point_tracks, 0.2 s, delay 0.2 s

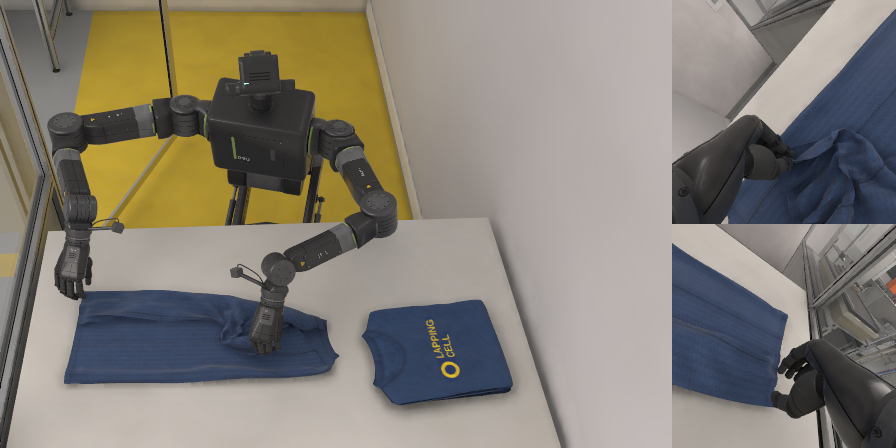R -659 167 1896, -7 65 76, -16 74 -65, 28, tips 15 26 124, 21 68 125, 4 69 125, -13 69 122, -28 71 109. L -194 309 1844, -8 65 76, 22 -73 65, 0, tips 13 -40 125, 22 -50 126, 1 -50 126, -13 -47 122, -28 -49 109. Base. Camera 2465, 8 -65 -76
0: (74.6, 258.8, 1.805)
1: (87.2, 279.7, 1.911)
2: (80.2, 294.1, 1.880)
3: (0.015, 0.026, 0.124)
4: (0.021, 0.068, 0.125)
5: (0.004, 0.069, 0.125)
6: (-0.013, 0.069, 0.122)
7: (-0.028, 0.071, 0.109)
10: (259.0, 318.5, 1.753)
11: (260.1, 341.1, 1.850)
12: (257.8, 347.7, 1.838)
13: (0.013, -0.040, 0.125)
14: (0.022, -0.050, 0.126)
15: (0.001, -0.050, 0.126)
16: (-0.013, -0.047, 0.122)
17: (-0.028, -0.049, 0.109)
base: (0.000, 0.000, 0.000)

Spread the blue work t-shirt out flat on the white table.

0: (74.6, 258.8, 1.805)
1: (87.3, 279.6, 1.912)
2: (80.2, 294.2, 1.880)
4: (0.021, 0.067, 0.125)
10: (261.2, 303.3, 1.741)
11: (262.2, 326.7, 1.838)
12: (260.1, 333.5, 1.825)
13: (0.019, -0.077, 0.107)
14: (0.019, -0.030, 0.116)
15: (0.004, -0.040, 0.121)
base: (0.000, 0.000, -0.001)
